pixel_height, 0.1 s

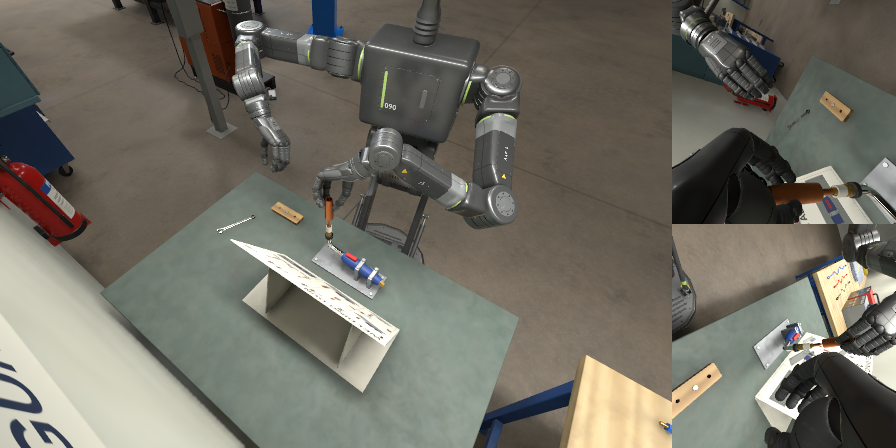R -183 636 726, -27 90 -33, 90 12 -42, 29, tips 15 25 124, 21 69 125, 3 68 125, -13 68 121, -27 71 110. L -8 618 556, -25 91 -33, 77 -2 -64, 17, tips 15 -28 124, 22 -60 126, 4 -61 126, -12 -54 122, -28 -56 110. Base. Camera 878, 1 79 62, 100 -1 0

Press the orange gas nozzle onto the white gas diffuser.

R271163242500500500501t500499500i500500500m500501500l500499500 L329204255500500500485t501493499i499504499m500503499r500500500l500500500 B500500500
